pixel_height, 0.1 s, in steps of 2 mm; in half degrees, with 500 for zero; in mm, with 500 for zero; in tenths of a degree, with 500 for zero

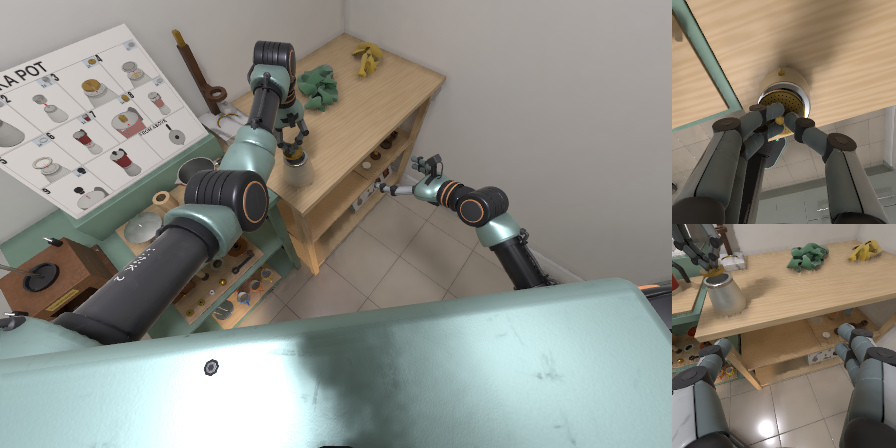R 170 518 427, -52 45 72, 81 0 59, 118, tips 0 -68 145, 12 67 147, -12 67 147. L -126 516 530, -1 100 3, 89 0 46, 0, tips 0 9 145, 12 -8 146, -12 -7 146. Base. Camera 1429, 0 88 47, 100 0 0

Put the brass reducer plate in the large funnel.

R398173456500500500499t500501501i500501500m500501500 L294146455498500502500t500495498i500504498m500504498 B500500500
